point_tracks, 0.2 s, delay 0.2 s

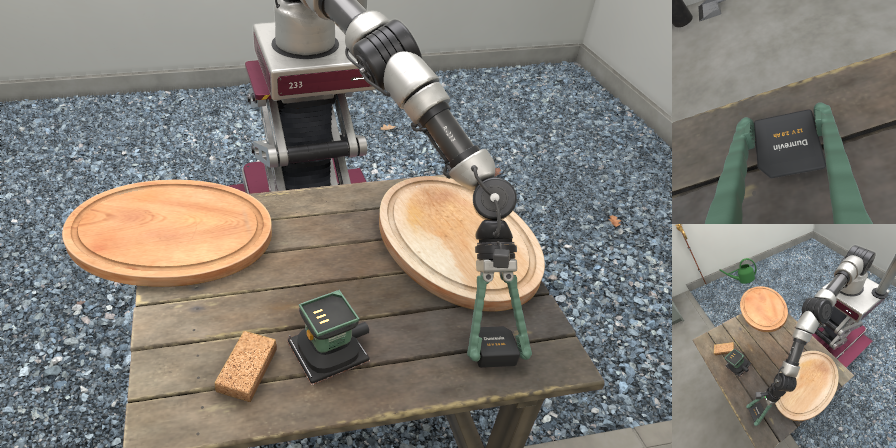R 280 218 1029, 2 100 -5, -100 2 -6, 71. Camera 856, 2 -76 -65
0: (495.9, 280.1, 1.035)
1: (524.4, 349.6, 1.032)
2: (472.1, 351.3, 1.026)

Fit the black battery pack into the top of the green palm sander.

0: (494.9, 276.0, 1.030)
1: (521.4, 345.7, 1.026)
2: (474.5, 347.7, 1.020)
